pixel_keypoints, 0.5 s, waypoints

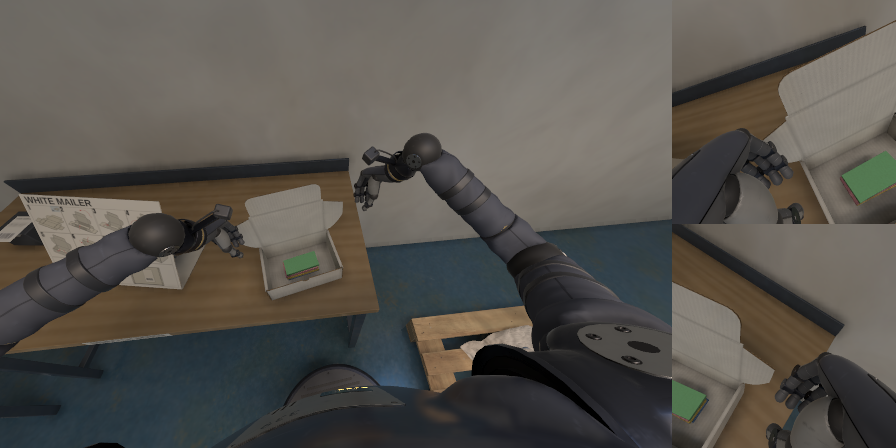R 74 -60 629, -25 77 59, -34 -64 69, 24, tips 15 29 123, 21 67 125, 4 68 125, -13 70 121, -27 71 109. L -254 61 586, 30 61 73, 31 66 -68, 27, tips 15 -25 124, 21 -67 125, 4 -68 125, -12 -70 121, -27 -71 110. Base. Head -12 52. Camera 1520, 0 -62 -78

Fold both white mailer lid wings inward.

R516392570504455564499439566t500496501i500501501m500501500r500500500l500500500 L351443535390497533390476536t500501500i500498500m500499501r500500500l500500500 B500500500
